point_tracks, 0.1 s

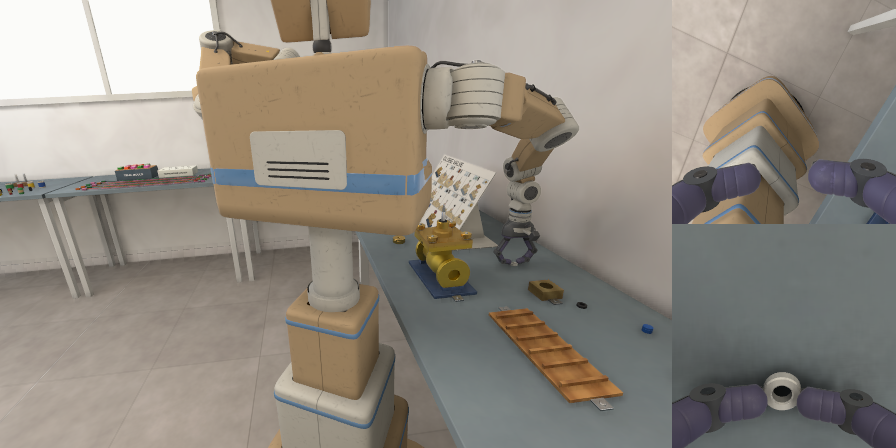R 549 125 1052, 5 94 34, -100 6 -3, 15, tips 0 -17 130, 0 15 130. L -121 -196 1118, 5 94 33, 83 -22 52, 25, tips 0 21 130, 0 -20 131. Base. Camera 504, -5 -94 -34
0: (517.2, 227.0, 1.012)
1: (517.6, 262.9, 1.052)
2: (506.5, 263.7, 1.051)
3: (0.000, -0.017, 0.130)
4: (0.000, 0.015, 0.130)
10: (295.1, 125.9, 1.078)
11: (304.3, 162.7, 1.129)
12: (292.2, 164.6, 1.106)
13: (0.000, 0.021, 0.130)
14: (0.000, -0.020, 0.131)
base: (0.000, 0.000, 0.000)

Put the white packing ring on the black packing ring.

0: (516.5, 217.0, 1.000)
1: (514.6, 253.8, 1.041)
2: (508.0, 254.3, 1.040)
3: (0.000, -0.011, 0.126)
4: (0.000, 0.006, 0.126)
10: (295.1, 125.8, 1.077)
11: (304.3, 162.7, 1.129)
12: (292.2, 164.5, 1.106)
13: (0.000, 0.022, 0.130)
14: (0.000, -0.020, 0.130)
